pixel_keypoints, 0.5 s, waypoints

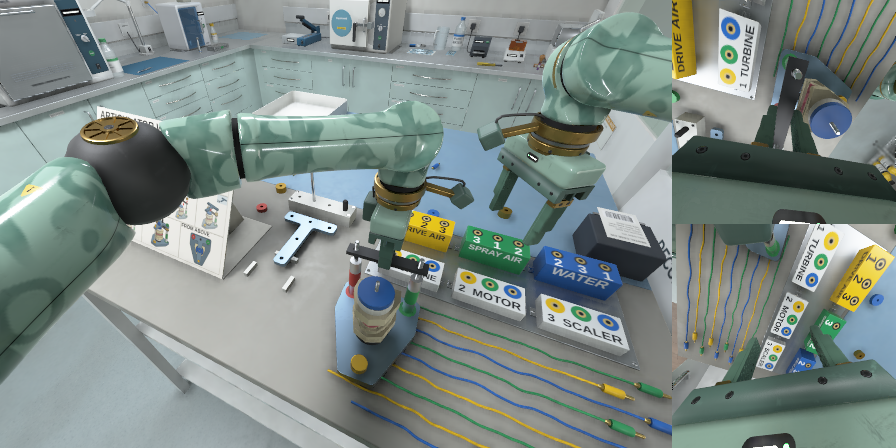R 272 -8 437, 0 75 66, -21 -65 73, 70. L 87 53 486, 0 75 66, -36 62 -70, 21. Base. Head 0 42. Camera 514, 0 -74 -67

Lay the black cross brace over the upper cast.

R717382497697521498658465498 L558478535546567538551548522 B500500500 E501501
